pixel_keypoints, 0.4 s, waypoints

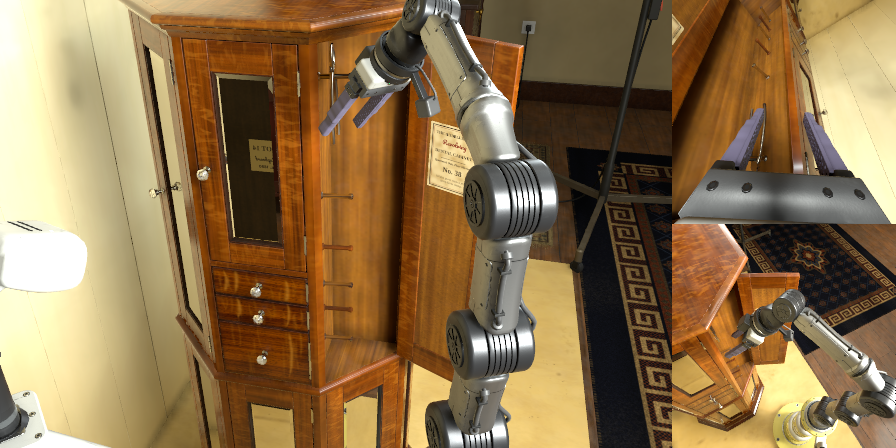R 12 -154 1025, -45 45 77, -76 26 -59, 58. Camera 1725, -1 -85 -52

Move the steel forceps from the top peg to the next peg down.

R573251516540300516505312514
